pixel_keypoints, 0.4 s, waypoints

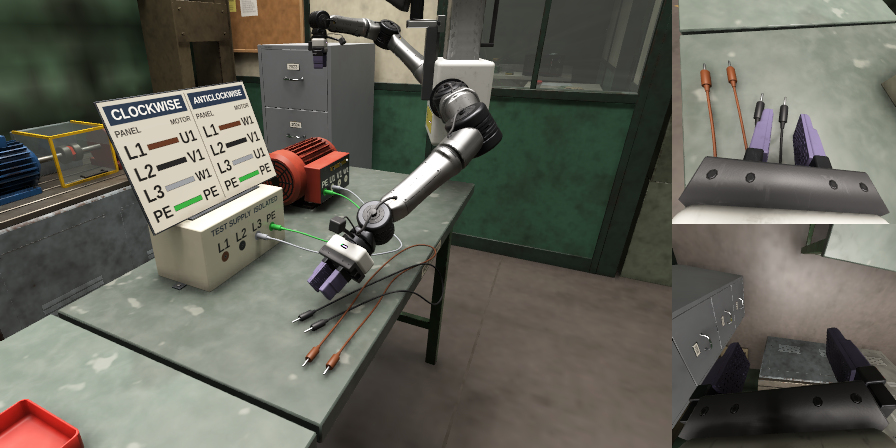R -68 -687 1813, 0 91 41, -12 41 -90, 94. L -27 123 829, -64 72 -26, -64 -31 70, 28. Camera 1374, 0 -91 -41

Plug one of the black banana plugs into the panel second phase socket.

R483216500485260500481263500 L511555501466615500480631501
